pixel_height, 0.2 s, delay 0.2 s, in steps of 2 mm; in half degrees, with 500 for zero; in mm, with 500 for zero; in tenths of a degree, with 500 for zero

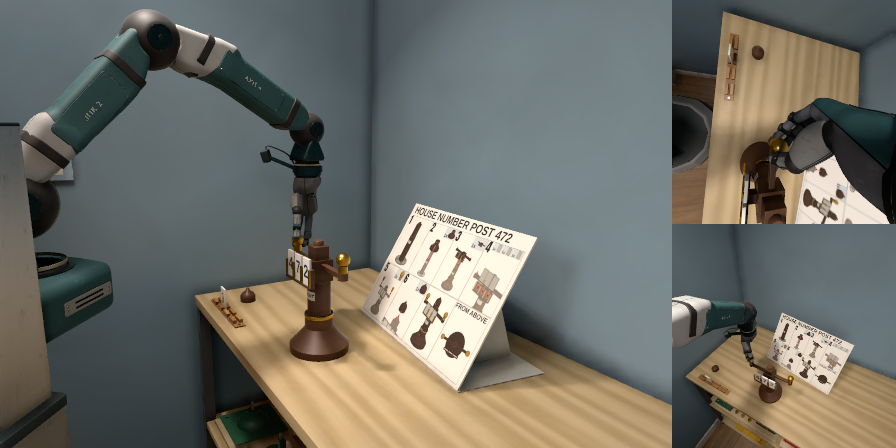R -83 242 1072, -9 80 -59, 12 60 79, 17, tips 15 30 124, 25 62 125, 5 62 124. Base. Camera 1278, 0 19 98, 100 0 0

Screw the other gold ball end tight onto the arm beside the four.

R298237518500539501485t505529488i496484494m500488495 B500500500
